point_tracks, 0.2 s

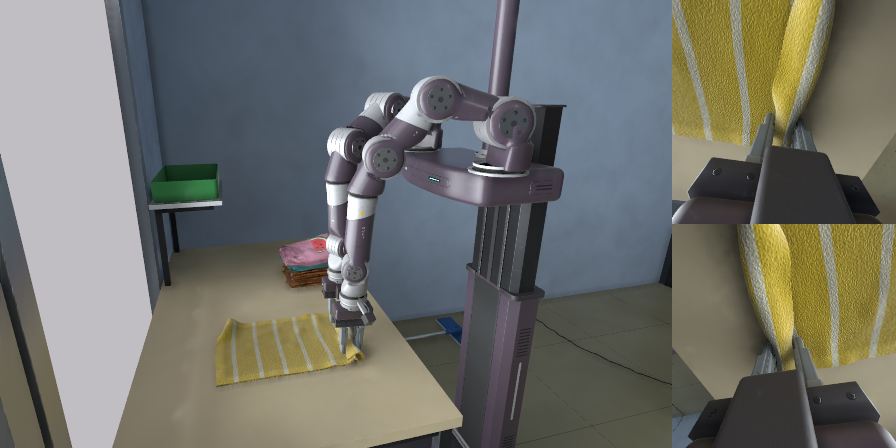R 7 273 1204, -3 96 28, -98 3 -20, 28. L 37 317 1058, -4 95 30, 98 -2 21, 28. Base. Camera 639, 0 -95 -30
0: (338.6, 278.0, 1.170)
1: (345.4, 315.0, 1.208)
2: (329.4, 316.2, 1.199)
10: (351.8, 304.1, 1.022)
11: (358.2, 344.8, 1.063)
12: (340.1, 346.3, 1.053)
base: (0.000, 0.000, 0.000)

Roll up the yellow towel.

0: (340.0, 277.7, 1.170)
1: (346.7, 314.6, 1.209)
2: (330.8, 315.9, 1.199)
10: (356.4, 303.5, 1.025)
11: (362.7, 344.2, 1.066)
12: (344.7, 345.7, 1.056)
